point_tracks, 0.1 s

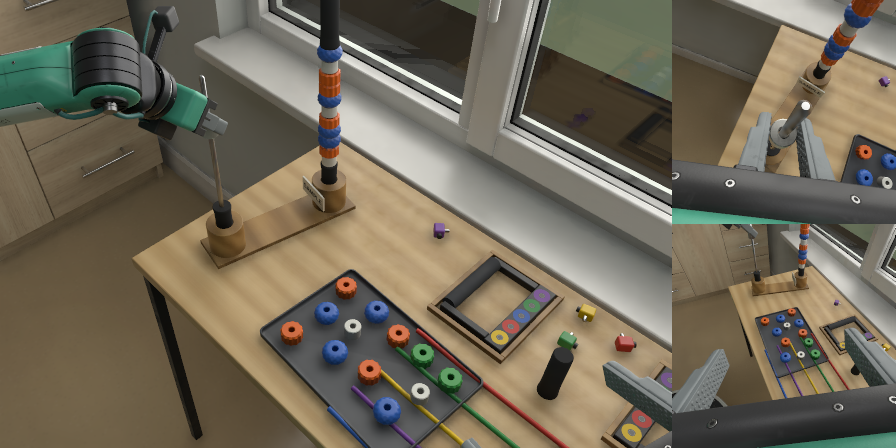R 151 138 462, -33 -29 90, 89 -41 20, 110. L -178 -143 923, 36 13 92, 84 39 -39, 25. Base. Camera 817, 1 -70 -71
0: (689.3, 542.1, 0.354)
1: (471.7, 462.9, 0.449)
2: (624.9, 376.8, 0.475)
10: (155.5, 94.2, 0.812)
11: (220.2, 126.3, 0.914)
12: (196.0, 115.8, 0.931)
base: (0.000, 0.000, 0.000)

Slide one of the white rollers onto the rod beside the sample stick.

0: (689.3, 541.8, 0.354)
1: (471.6, 462.8, 0.449)
2: (624.8, 376.7, 0.475)
10: (162.5, 128.7, 0.850)
11: (217.5, 152.9, 0.957)
12: (207.0, 148.1, 0.965)
